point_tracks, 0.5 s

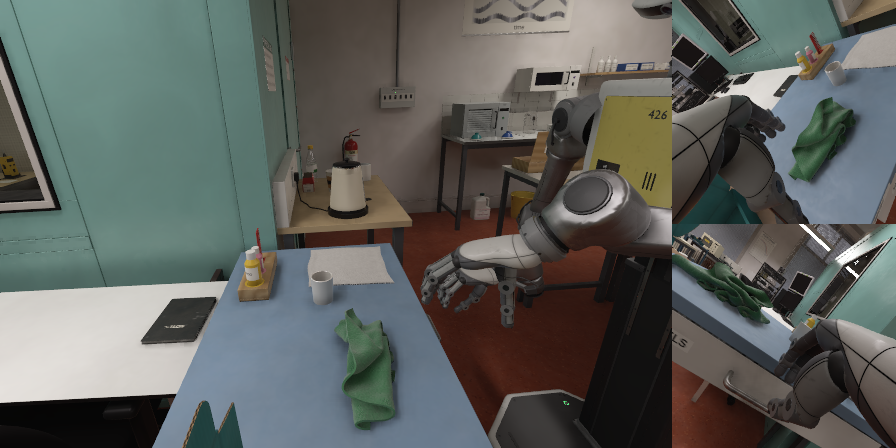R 328 231 958, -49 82 29, -87 -44 -22, 28, tips 15 28 134, 25 73 135, 6 73 135, -11 73 131. L 216 130 555, -9 90 42, 88 27 -39, 104, tips 9 11 133, 25 -113 135, 6 -113 136, -11 -113 131. Base. Camera 1381, -4 -93 -36
0: (477.2, 271.6, 0.923)
1: (457.8, 307.8, 0.963)
2: (444.3, 301.2, 0.953)
3: (0.015, 0.028, 0.134)
4: (0.025, 0.073, 0.135)
5: (0.006, 0.073, 0.135)
6: (-0.011, 0.073, 0.131)
10: (487.4, 237.6, 0.504)
11: (507.7, 316.4, 0.531)
12: (429.7, 289.3, 0.579)
13: (0.009, 0.011, 0.133)
14: (0.025, -0.113, 0.135)
15: (0.006, -0.113, 0.136)
16: (-0.011, -0.113, 0.131)
base: (0.000, 0.000, 0.000)

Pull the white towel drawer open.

0: (470.9, 280.3, 0.929)
1: (452.0, 316.0, 0.970)
2: (438.4, 309.4, 0.959)
3: (0.015, 0.028, 0.133)
4: (0.025, 0.072, 0.136)
10: (487.3, 237.4, 0.505)
11: (507.8, 316.2, 0.531)
12: (429.7, 289.2, 0.579)
13: (0.009, 0.010, 0.133)
16: (-0.011, -0.113, 0.132)
